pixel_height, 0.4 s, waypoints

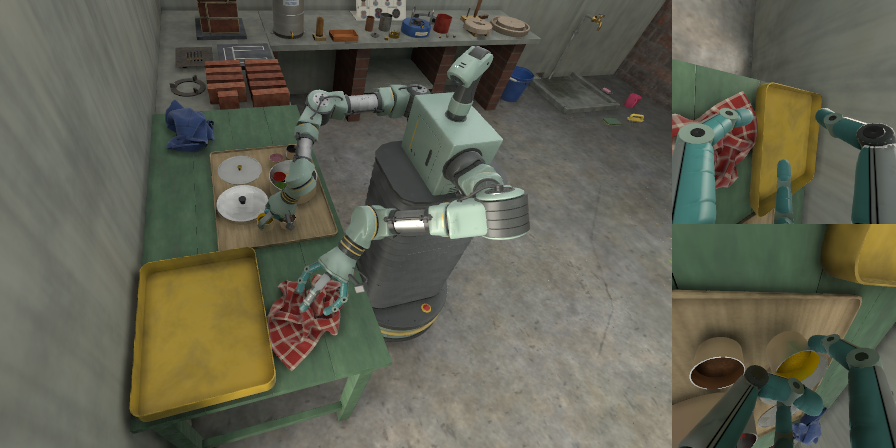R -140 961 820, -44 90 7, -88 -44 14, 56, tips 0 29 102, 35 19 147, -34 19 147. L 15 782 421, -52 69 -51, -31 -70 -64, 80, tips 0 48 147, 42 -24 147, -42 -24 147. Base. Camera 1038, 7 76 65, 100 -9 0

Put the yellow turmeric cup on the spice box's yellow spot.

R278190123500555500485t500500500i494499499m507499499 L311300256500500500501t500500500i500500500m500500500 B500500500
